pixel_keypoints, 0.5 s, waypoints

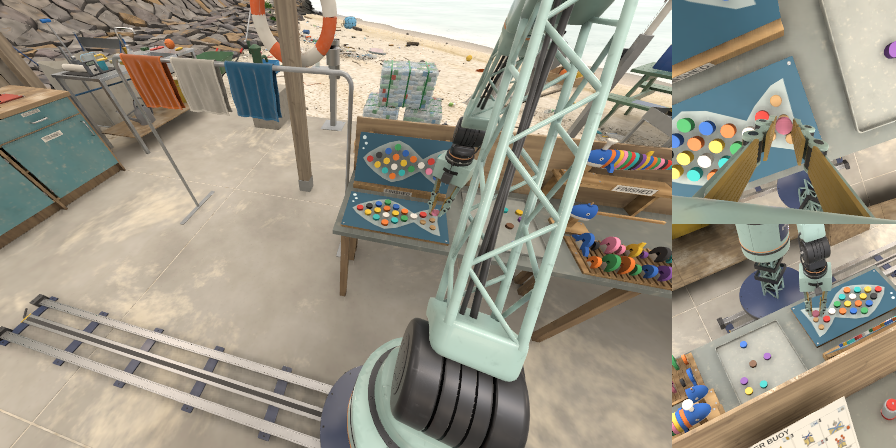R 433 -65 995, 1 68 73, 73 50 -47, 30. Base. Camera 772, 0 -68 -73

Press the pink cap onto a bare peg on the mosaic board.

R597452509586483500590486514 B500500500
